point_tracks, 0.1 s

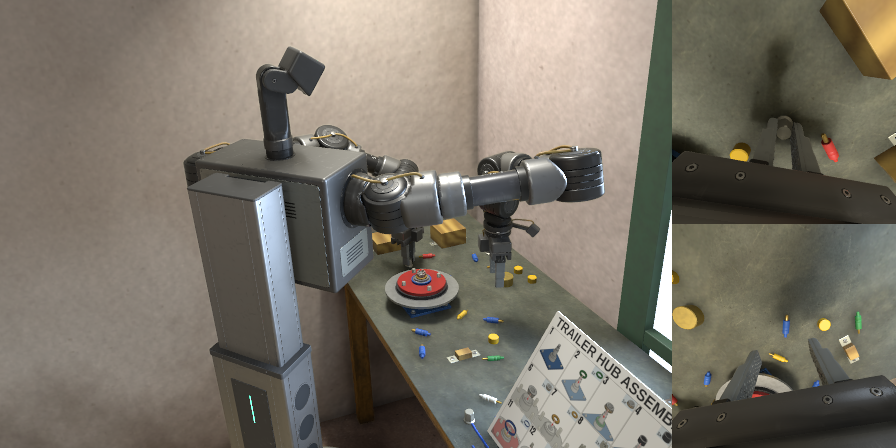R 409 130 1591, 9 90 42, -4 43 -90, 62. L 226 110 1948, 9 90 43, 64 -38 66, 18. Base. Camera 971, -9 -90 -43
0: (496.7, 232.0, 1.540)
1: (492.7, 266.4, 1.628)
2: (498.8, 282.5, 1.554)
10: (406.3, 223.6, 1.896)
11: (411.2, 255.6, 1.961)
12: (404.2, 260.8, 1.935)
base: (0.000, 0.000, 0.000)

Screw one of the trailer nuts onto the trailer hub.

0: (496.7, 232.1, 1.540)
1: (492.6, 266.4, 1.627)
2: (498.8, 282.6, 1.554)
10: (406.3, 223.6, 1.896)
11: (410.5, 256.3, 1.958)
12: (405.1, 260.3, 1.938)
